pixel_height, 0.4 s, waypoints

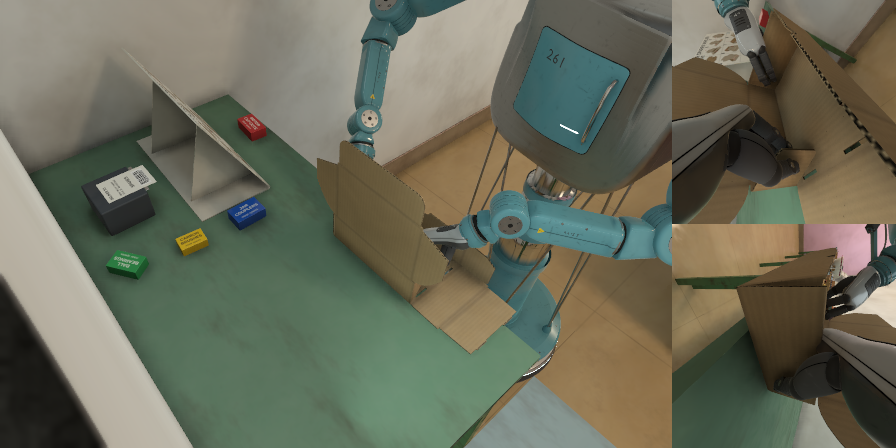R 35 819 767, -58 70 -41, 59 3 -80, 5, tips 13 49 123, 21 69 125, 5 69 125. L 193 809 597, -26 89 -37, 84 2 -55, 0, tips 16 -38 124, 21 -50 125, 4 -51 125. Base. Camera 849, 1 74 67, 100 -2 0

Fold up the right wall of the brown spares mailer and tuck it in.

R344217028497499502495t503511495i500496499m500496499 L420274039500500500500t504474488i497523486m500503498 B500500500
